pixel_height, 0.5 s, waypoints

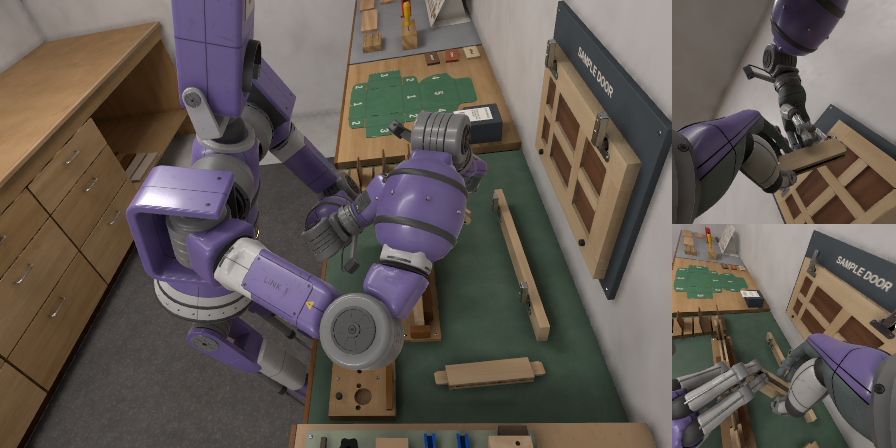R 102 558 645, -25 96 10, 75 12 65, 31, tips 15 24 124, 24 69 126, 6 70 125, -10 40 66. L 65 562 674, 94 20 27, -23 97 10, 22, tips 15 -26 124, 24 -64 125, 6 -63 125, -10 -43 56. Base. Camera 908, -13 67 73, 98 19 0

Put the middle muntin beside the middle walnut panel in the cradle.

R445200342500500500485t500508500i500495500m500490500r500500500 L424191346500500500485t503475492i498514495m500511495r500500500 B500500500
